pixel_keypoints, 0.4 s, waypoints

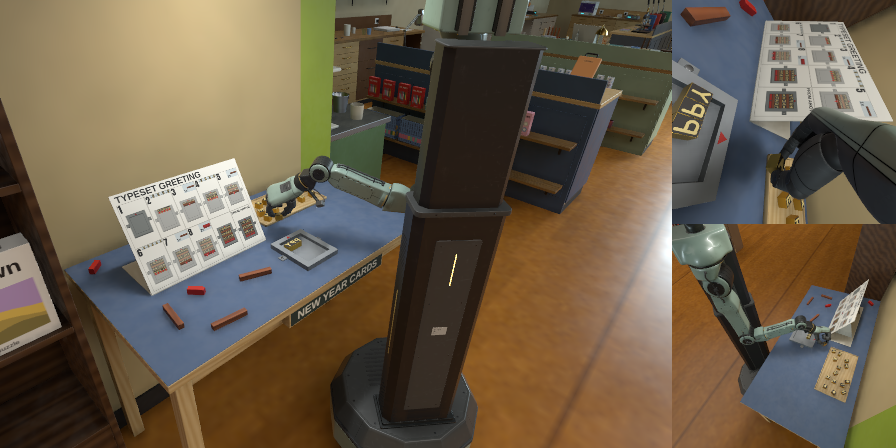R -207 -39 1535, -20 49 85, -96 7 -27, 9, tips 20 36 148, 21 75 150, 8 54 76, -13 51 67. Base. Camera 835, 4 -86 -51

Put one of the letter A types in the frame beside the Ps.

R448465472455493473450492480t501513497i502488497m500500500r500500500 B500500500
